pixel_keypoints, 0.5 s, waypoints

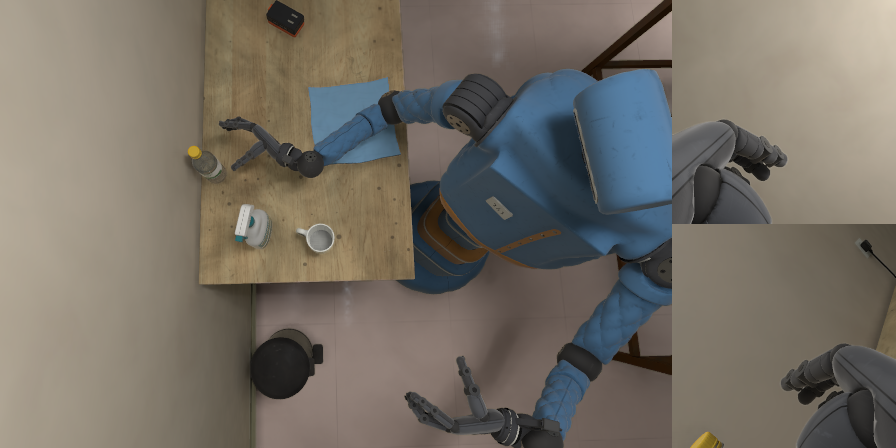R -282 -210 1065, -96 26 8, -25 -96 8, 96, tips 17 -13 122, 29 106 123, 6 107 125, -18 107 121. L 198 302 767, -55 -79 29, 83 -49 26, 96, tips 17 13 122, 29 -106 124, 6 -107 125, -18 -107 121. Camera 1206, 1 -15 -99

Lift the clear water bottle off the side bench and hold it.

R439367517403416518393358524 L641819500623706500577759500
